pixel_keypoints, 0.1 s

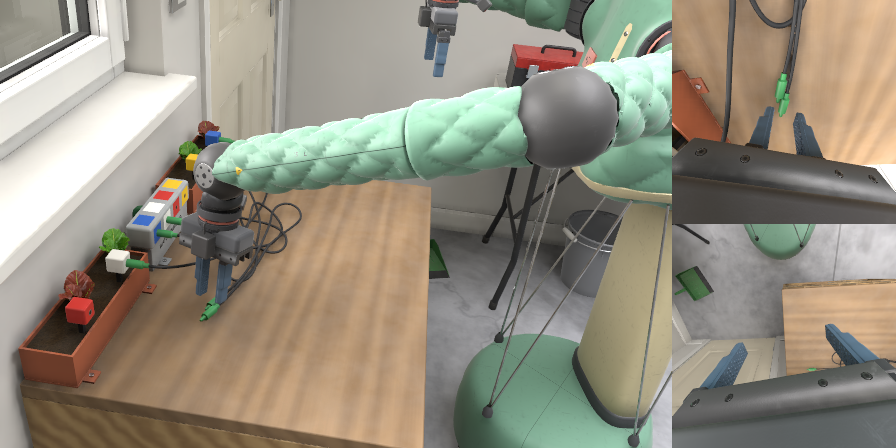R 211 -350 1417, -8 85 51, 4 52 -86, 110. L -205 110 1077, -16 92 37, 88 30 -37, 29. Camera 710, 8 -86 -51

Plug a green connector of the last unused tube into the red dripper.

R605173500 L378519501382624502362611499
